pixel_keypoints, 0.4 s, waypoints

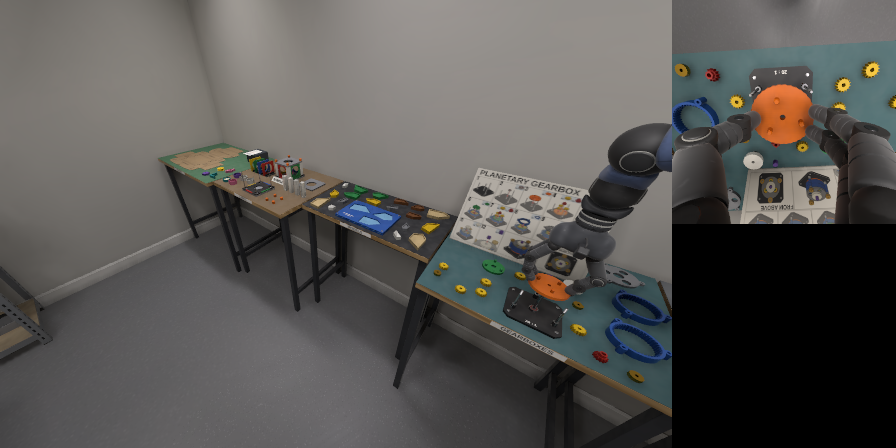R 579 149 642, 0 83 56, -70 -40 59, 61, tips 0 -42 177, 15 42 178, -15 41 178. Base. Camera 615, -1 -83 -56

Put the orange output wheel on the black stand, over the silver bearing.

R733543525724603530695583515t500530491i500477494m500478495 B500500500
